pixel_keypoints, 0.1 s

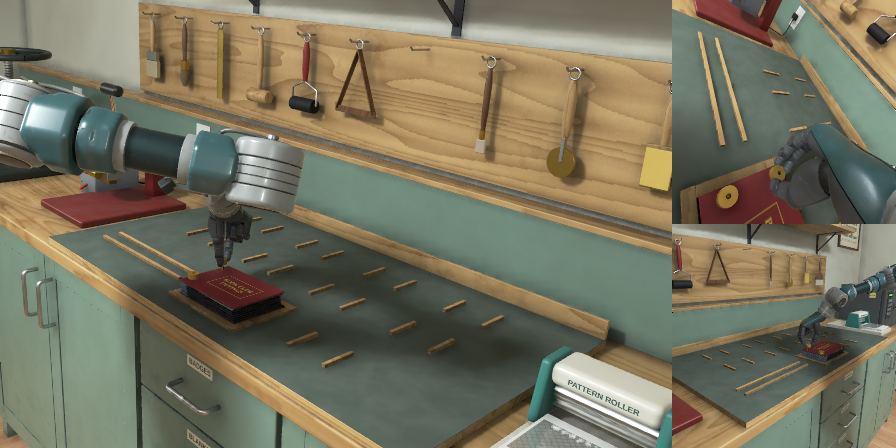R -230 65 1457, -6 94 33, 6 -32 94, 14, tips 16 31 125, 23 61 125, 6 59 125, -10 43 56, -22 42 51. Base. Camera 612, 6 -95 -31

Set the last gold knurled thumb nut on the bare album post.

R387465502385552506388547497t501511497i499494498m500495498r500499500l500500500 B500500500
